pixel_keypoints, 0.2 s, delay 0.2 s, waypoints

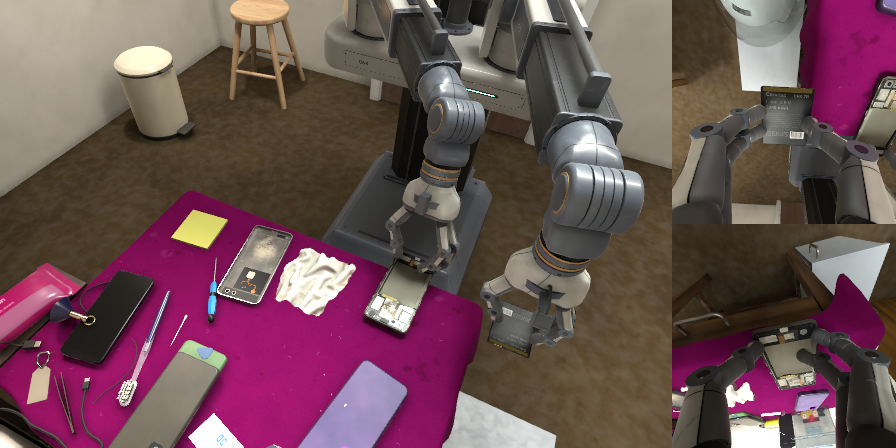R 137 59 766, -17 87 46, 82 38 -43, 44, tips 0 -31 145, 12 38 147, -12 21 145. L 258 139 618, 0 67 74, -89 -33 30, 38, tips 0 28 146, 12 -27 147, -12 -27 147. Camera 629, 2 -67 -75

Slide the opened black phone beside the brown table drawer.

R595458500555534506598565495t500489501i500503500m500519502 L710570498664636495695654502t500477492i500518494m500519494
